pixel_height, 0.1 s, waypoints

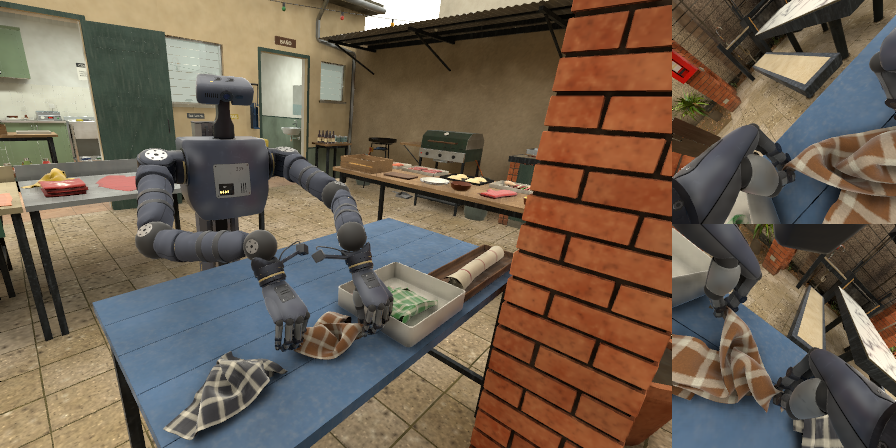R -70 486 618, 1 100 -2, 67 -2 -75, 0, tips 15 38 125, 22 50 126, 4 47 125, -13 47 121, -28 49 110. L 93 486 671, 1 100 -2, -50 2 87, 0, tips 15 -37 125, 22 -51 126, 6 -49 125, -13 -47 122, -28 -49 109. Base. Camera 529, 1 32 95, 100 -4 0

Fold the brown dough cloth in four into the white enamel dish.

R291332065500500500500t505541477i496476488m501488493r500500500l500500500 L364320065500500500500t506458477i497524488m498511494r500500500l500500500 B500500500
